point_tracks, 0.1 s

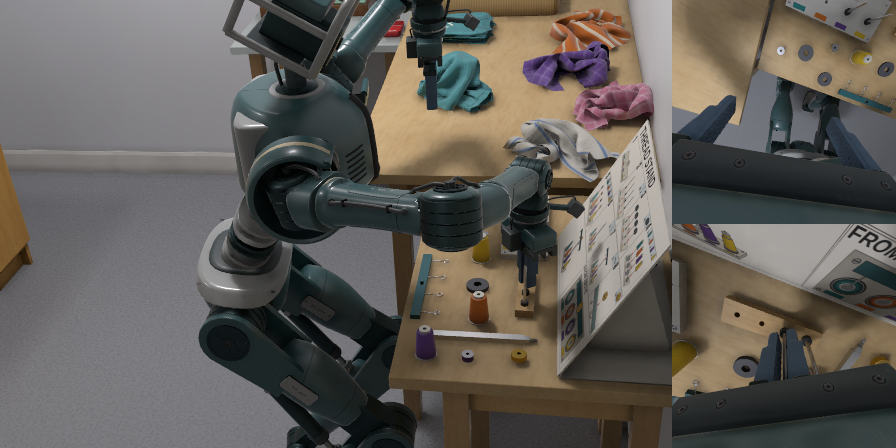R 344 98 1660, 9 86 51, 36 45 -82, 8. L 192 -266 1844, 10 85 52, -8 53 -85, 110. Base. Camera 1021, -9 -85 -52
0: (527.7, 220.1, 1.599)
1: (522.2, 273.3, 1.672)
2: (530.6, 281.2, 1.648)
10: (428.1, 32.6, 1.782)
11: (431.1, 103.6, 1.789)
12: (430.7, 77.3, 1.899)
base: (0.000, 0.000, 0.000)

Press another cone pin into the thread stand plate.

0: (527.5, 220.7, 1.599)
1: (523.4, 274.9, 1.669)
2: (529.3, 280.5, 1.652)
10: (428.1, 32.6, 1.782)
11: (431.1, 103.6, 1.789)
12: (430.7, 77.2, 1.899)
